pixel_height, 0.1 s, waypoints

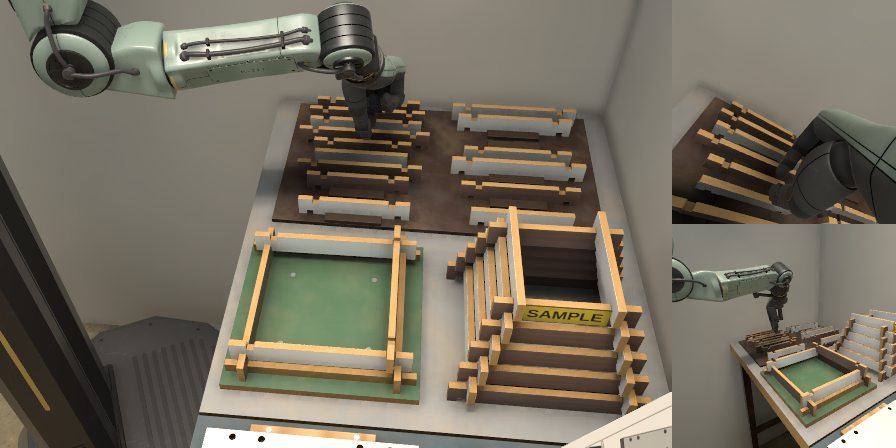R 37 726 909, 4 100 -3, 36 1 93, 2, tips 19 41 149, 22 71 150, 8 52 89, -13 48 80. Base. Camera 818, -2 73 69, 100 2 0

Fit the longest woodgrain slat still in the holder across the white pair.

R364117068503483505501t500500500i499499500m500500500r500500499 B500500500
